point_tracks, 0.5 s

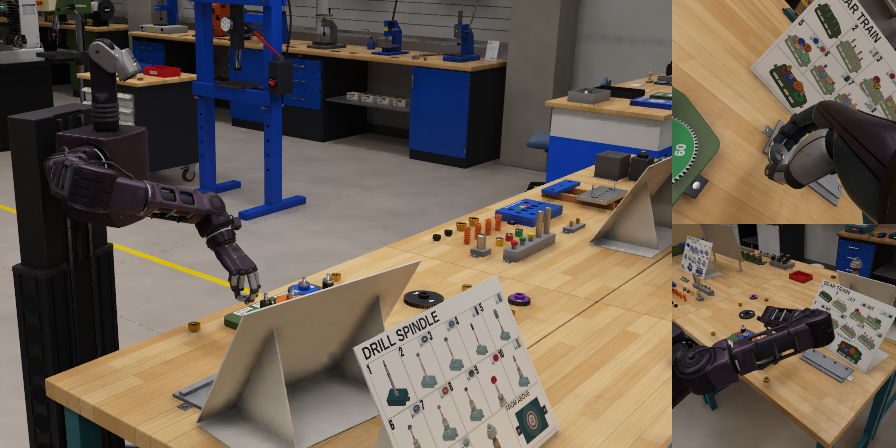R -197 154 1867, -2 96 29, 76 20 -62, 22, tips 13 21 104, 20 56 105, 5 56 105, -9 36 47, -18 35 43. Base. Camera 1671, 2 -96 -29
0: (242.0, 241.7, 1.833)
1: (236.1, 292.7, 1.880)
2: (249.7, 297.6, 1.854)
3: (0.013, 0.021, 0.104)
4: (0.020, 0.056, 0.105)
5: (0.005, 0.056, 0.105)
6: (-0.009, 0.036, 0.047)
7: (-0.018, 0.035, 0.043)
base: (0.000, 0.000, 0.000)

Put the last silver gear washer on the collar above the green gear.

0: (263.4, 229.4, 1.932)
1: (259.5, 278.8, 1.975)
2: (268.2, 281.8, 1.958)
3: (0.014, 0.031, 0.102)
4: (0.020, 0.052, 0.104)
5: (0.005, 0.051, 0.104)
7: (-0.018, 0.036, 0.042)
